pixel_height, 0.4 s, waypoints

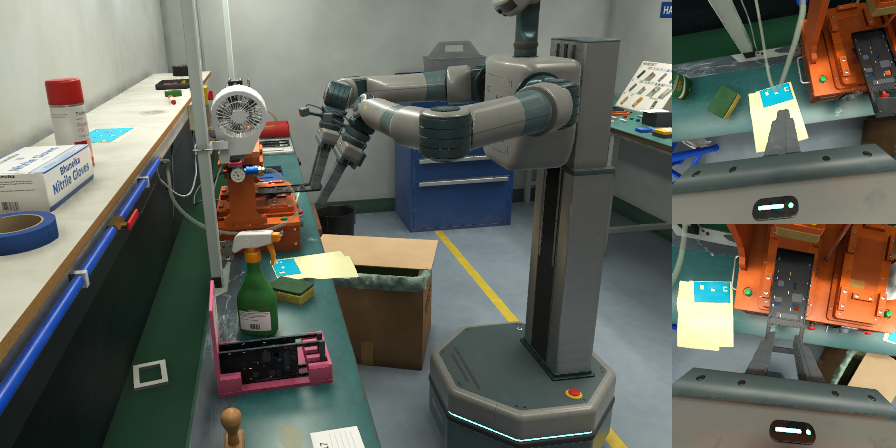R -79 470 1701, -30 95 -4, -13 0 99, 35. L -52 459 1498, -50 87 -5, -12 -1 99, 0. Base. Camera 632, -1 33 94, 100 3 0

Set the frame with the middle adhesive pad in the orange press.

R298186152499500501507 L321199172 B500500500
